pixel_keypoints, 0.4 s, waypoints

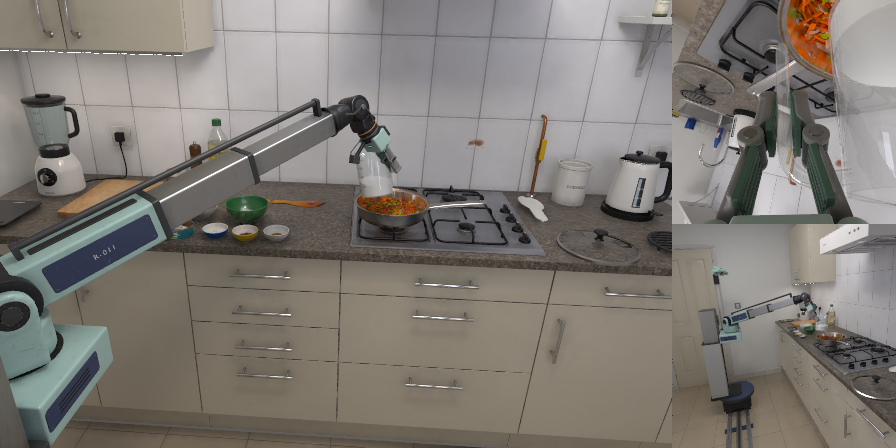R 177 -173 1487, 57 67 49, -57 -11 82, 10. Base. Camera 692, 2 -91 -41

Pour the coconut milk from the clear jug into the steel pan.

R559364488588404476583408471 B500500500
